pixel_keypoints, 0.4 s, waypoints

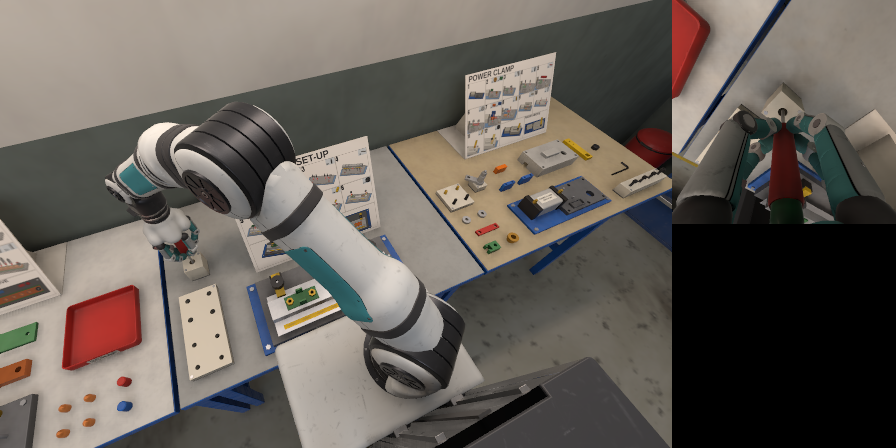R -406 69 793, 1 61 79, 98 -17 11, 16, tips 0 -18 146, 17 -5 146, 9 13 146, -8 12 145, -16 -4 146. Base. Head -23 55. Camera 818, 0 -57 -82

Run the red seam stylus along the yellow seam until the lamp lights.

R342477435357524444368521443t500524484i466511473m480472474r519474476l534509473 B500500500
